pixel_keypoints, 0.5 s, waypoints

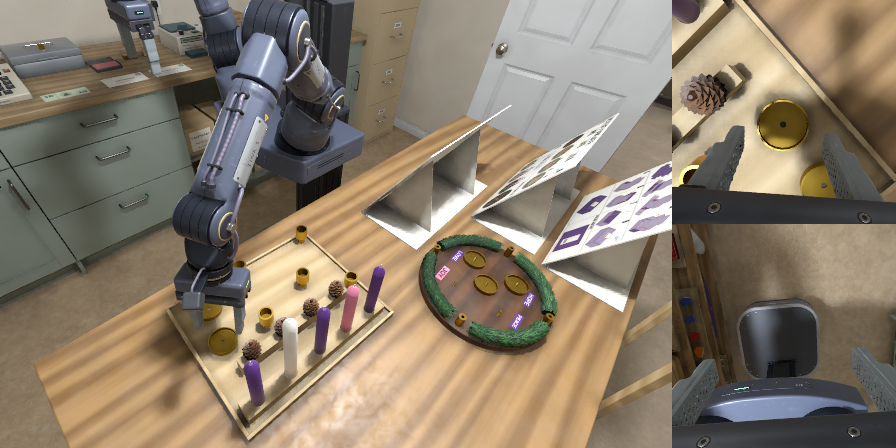R -442 -376 774, -8 71 70, -71 -53 46, 110. L -212 180 613, -10 84 54, -99 -12 0, 63. Base. Camera 643, 9 -71 -69

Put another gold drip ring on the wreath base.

R289163500 L382599556365664549408672548 B500500500
